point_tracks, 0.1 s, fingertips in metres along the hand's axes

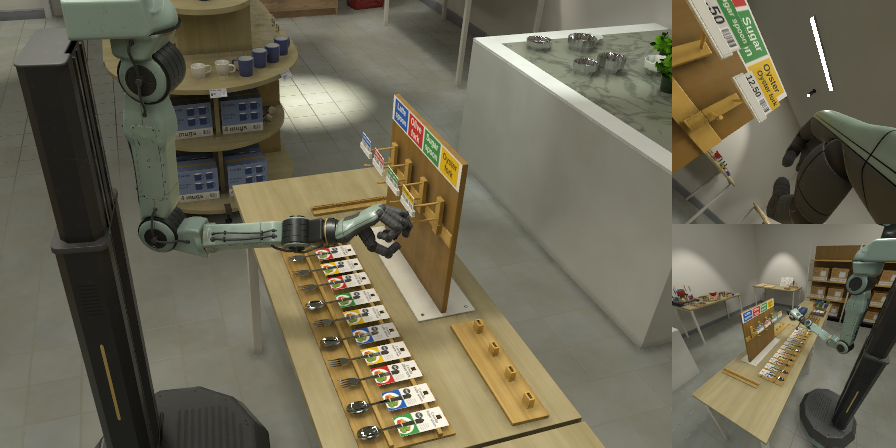R 166 43 1558, 84 54 2, 51 -79 -33, 9, tips 22 34 128, 24 72 130, 8 53 89, -13 48 80. Base. Camera 1201, 2 -83 -55
0: (362.5, 213.8, 1.555)
1: (401.7, 245.9, 1.563)
2: (408.4, 236.3, 1.553)
3 thumb: (0.022, 0.034, 0.128)
4 index: (0.024, 0.072, 0.130)
5 middle: (0.008, 0.053, 0.089)
6 ring: (-0.013, 0.048, 0.080)
base: (0.000, 0.000, 0.000)

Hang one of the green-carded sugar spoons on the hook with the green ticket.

0: (362.4, 214.5, 1.563)
1: (402.1, 245.9, 1.567)
2: (407.8, 237.6, 1.557)
3 thumb: (0.022, 0.038, 0.129)
5 middle: (0.008, 0.053, 0.090)
